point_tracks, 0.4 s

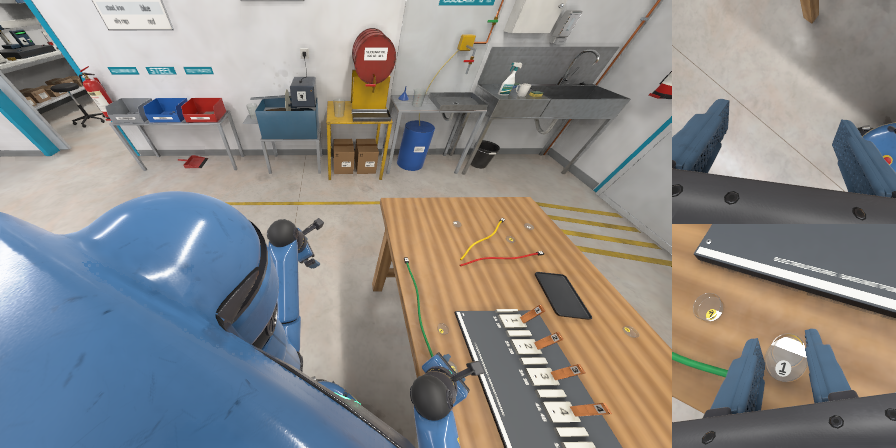R 325 400 625, 60 23 77, 52 63 -59, 38. L -94 98 782, 19 33 93, 46 80 -38, 94. Base. Head 42 47. Camera 772, 0 -68 -73
0: (441.5, 380.0, 0.532)
1: (443.1, 356.4, 0.642)
2: (460.3, 377.4, 0.608)
10: (296.1, 242.6, 0.671)
11: (315.2, 265.3, 0.760)
12: (301.5, 237.5, 0.804)
base: (0.000, 0.000, 0.000)
head: (0.725, 0.819)

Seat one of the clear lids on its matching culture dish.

0: (442.8, 378.3, 0.548)
1: (444.6, 356.0, 0.656)
2: (460.5, 375.2, 0.624)
10: (296.1, 242.6, 0.671)
11: (315.3, 265.2, 0.761)
12: (301.6, 237.5, 0.804)
